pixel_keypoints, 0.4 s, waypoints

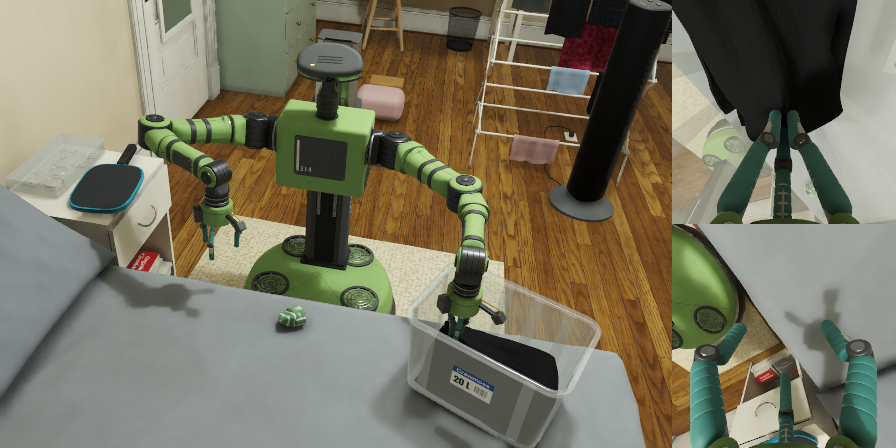R -326 66 1702, -8 86 51, -16 50 -85, 90. L 295 271 1516, -4 82 57, -16 56 -81, 10. Camera 1222, 6 -81 -58

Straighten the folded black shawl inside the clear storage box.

R381478500 L631592465631658461632649457
